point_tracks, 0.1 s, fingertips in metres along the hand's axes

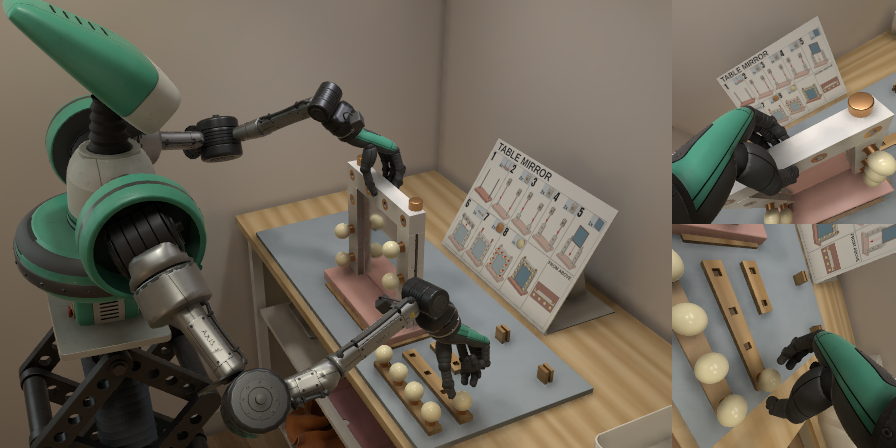R 223 289 1397, 12 98 17, 63 -21 75, 46, tips 15 16 124, 23 77 126, 6 78 126, -10 41 66, -21 39 60. L 99 -75 1607, 10 94 33, -91 22 -36, 31, tips 15 -25 124, 21 -71 126, 4 -71 126, -13 -72 122, -27 -73 109. Base. Camera 1026, -2 -87 -49
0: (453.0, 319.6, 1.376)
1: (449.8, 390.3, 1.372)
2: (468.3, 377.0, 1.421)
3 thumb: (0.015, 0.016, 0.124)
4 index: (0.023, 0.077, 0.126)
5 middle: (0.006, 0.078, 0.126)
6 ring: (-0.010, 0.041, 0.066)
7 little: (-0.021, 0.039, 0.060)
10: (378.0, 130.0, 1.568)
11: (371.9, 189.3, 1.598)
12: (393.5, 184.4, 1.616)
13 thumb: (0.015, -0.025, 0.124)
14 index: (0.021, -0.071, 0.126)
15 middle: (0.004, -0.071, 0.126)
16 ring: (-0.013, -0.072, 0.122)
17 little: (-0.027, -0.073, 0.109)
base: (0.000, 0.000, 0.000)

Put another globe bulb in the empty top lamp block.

0: (453.8, 326.6, 1.382)
1: (451.7, 396.2, 1.381)
2: (467.9, 384.4, 1.424)
3 thumb: (0.015, 0.021, 0.124)
4 index: (0.023, 0.071, 0.126)
5 middle: (0.006, 0.073, 0.126)
10: (378.6, 129.9, 1.569)
11: (375.9, 188.4, 1.602)
12: (390.9, 185.0, 1.615)
13 thumb: (0.018, -0.052, 0.115)
14 index: (0.021, -0.058, 0.123)
15 middle: (0.004, -0.065, 0.124)
16 ring: (-0.012, -0.071, 0.121)
base: (0.000, 0.000, 0.001)
